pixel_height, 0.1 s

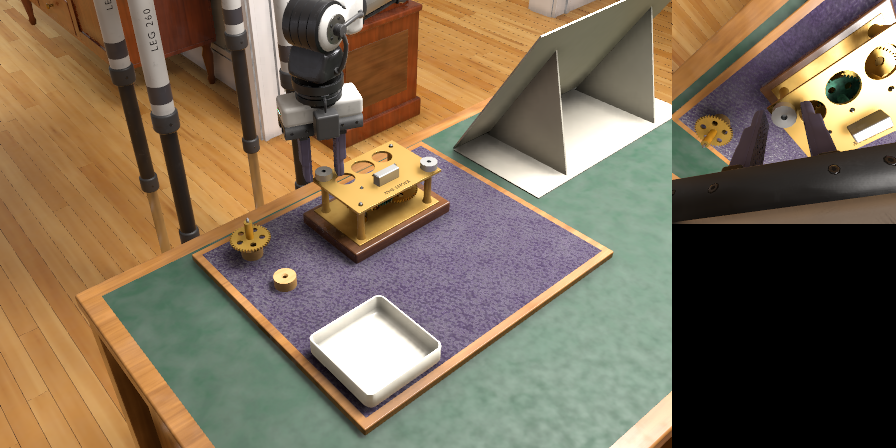R -43 586 856, 0 100 0, 96 0 27, 36. Base. Camera 697, -3 63 78, 100 4 0

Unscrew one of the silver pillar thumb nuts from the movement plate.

R322169111500500501464
